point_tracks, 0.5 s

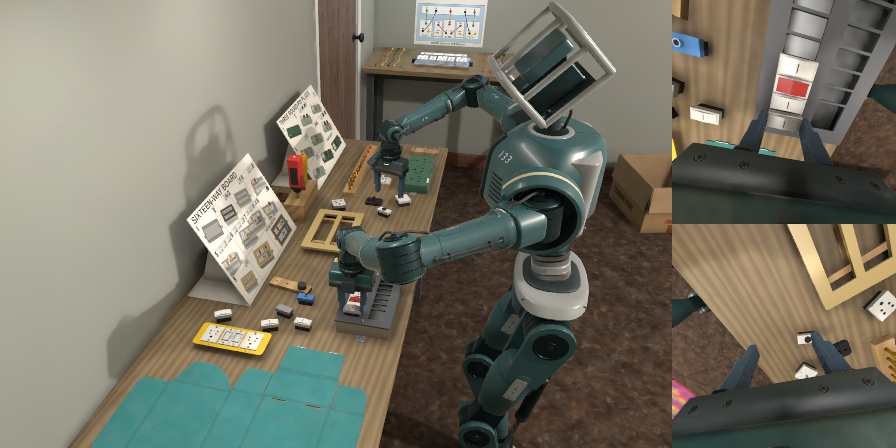R 174 -108 1888, 3 85 53, -85 -26 46, 73. L 43 214 1501, 3 85 53, 97 12 -23, 44. Base. Camera 1047, -2 -85 -53
0: (389.2, 156.6, 1.825)
1: (401.1, 193.4, 1.867)
2: (375.8, 186.6, 1.910)
10: (351.0, 268.1, 1.437)
11: (363.5, 307.1, 1.494)
12: (339.7, 303.4, 1.508)
base: (0.000, 0.000, 0.000)

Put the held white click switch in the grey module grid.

0: (389.2, 156.6, 1.825)
1: (401.1, 193.4, 1.867)
2: (375.8, 186.7, 1.910)
10: (351.3, 275.1, 1.450)
11: (361.1, 313.1, 1.508)
12: (342.5, 310.2, 1.519)
